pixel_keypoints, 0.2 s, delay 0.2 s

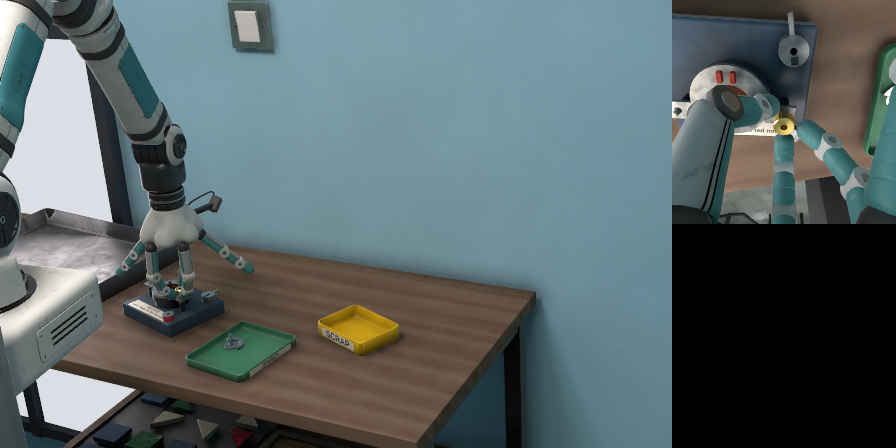R -262 106 1845, 8 92 38, -12 39 -91, 22, tips 0 -20 147, 113 -36 129, 11 16 147, -11 15 147, -113 -37 129. Camera 852, -8 -92 -38

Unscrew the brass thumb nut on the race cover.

R335494500348586498342599502t500505500i499500500m498497500r502496500l499501500
